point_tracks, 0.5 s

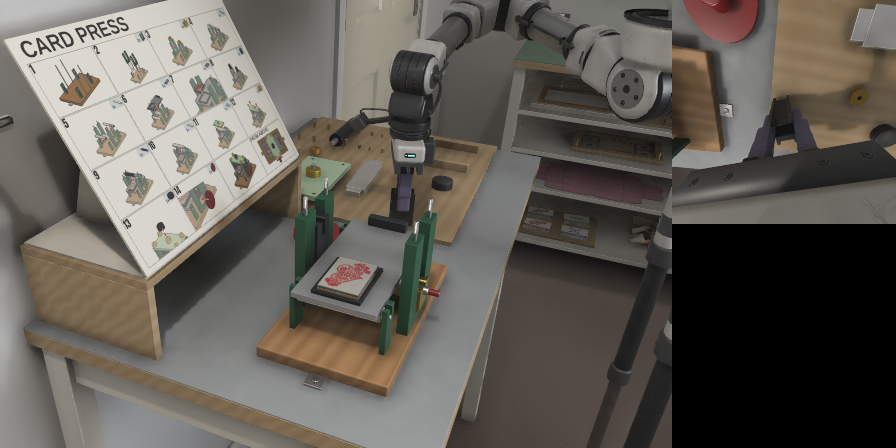R 117 -43 1102, -3 88 48, 3 -48 88, 25. Base. Camera 550, 4 -87 -48
0: (407.4, 134.0, 1.044)
1: (402.5, 204.5, 1.082)
2: (400.8, 193.0, 1.122)
base: (0.000, 0.000, 0.000)

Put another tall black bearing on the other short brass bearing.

0: (403.4, 100.2, 0.969)
1: (399.6, 175.4, 1.014)
2: (394.8, 167.7, 1.040)
